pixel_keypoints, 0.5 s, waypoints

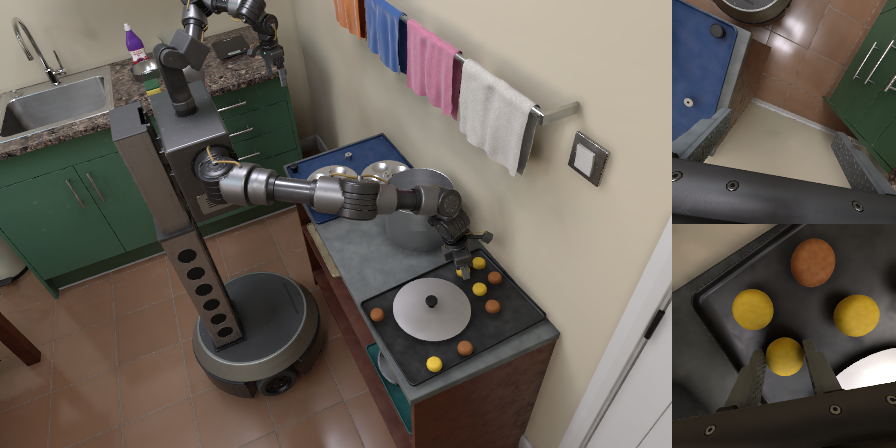R 382 135 1467, 33 66 68, 10 69 -72, 41. L -228 -563 1882, 12 71 69, -53 -54 65, 110. Base. Camera 1184, -12 -71 -69

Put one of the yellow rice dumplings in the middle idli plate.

R619519488623549487628567491 L433236499433272500448289500 B500500499
